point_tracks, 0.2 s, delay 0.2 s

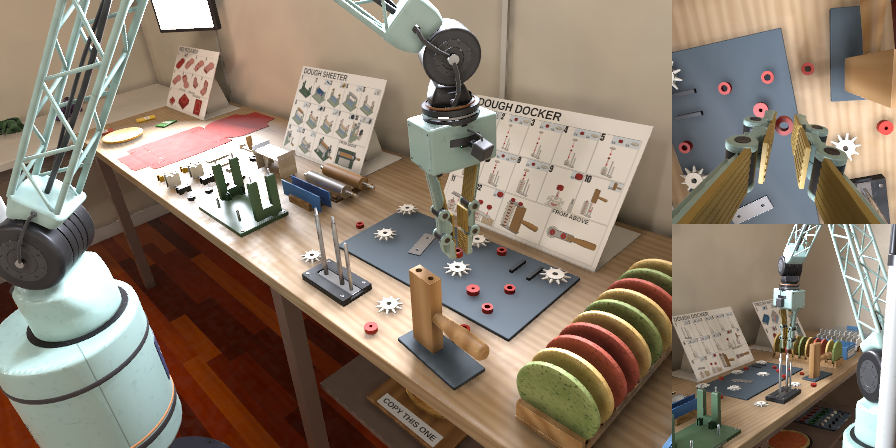R 219 33 935, 15 86 49, -93 29 -22, 20. Camera 672, -13 -86 -50
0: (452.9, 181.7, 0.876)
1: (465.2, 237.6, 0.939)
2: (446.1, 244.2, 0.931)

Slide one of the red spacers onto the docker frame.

0: (400.7, 155.6, 0.899)
1: (412.7, 212.6, 0.963)
2: (397.3, 217.3, 0.955)
